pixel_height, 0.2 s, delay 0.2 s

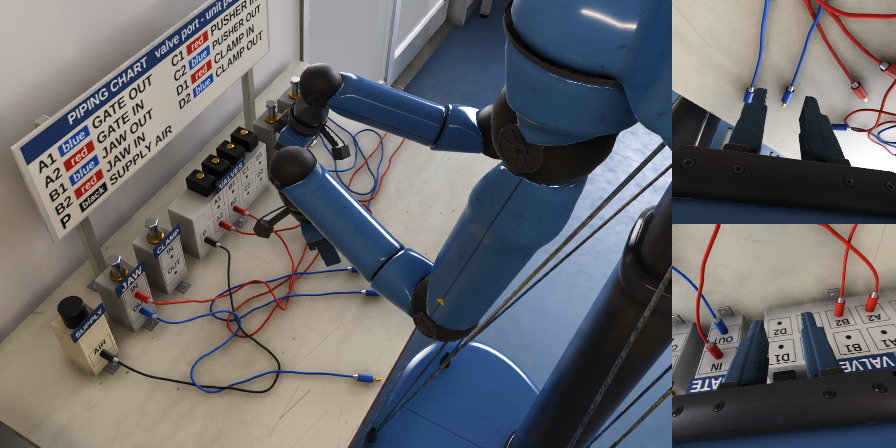R -57 897 929, -27 95 13, -46 -1 -89, 34. L 27 935 748, 29 96 6, -20 0 98, 34. Base. Camera 1030, 3 76 65, 100 -4 0

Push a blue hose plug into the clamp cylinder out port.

R304147144500499498500 L348252063501515495500 B500500500
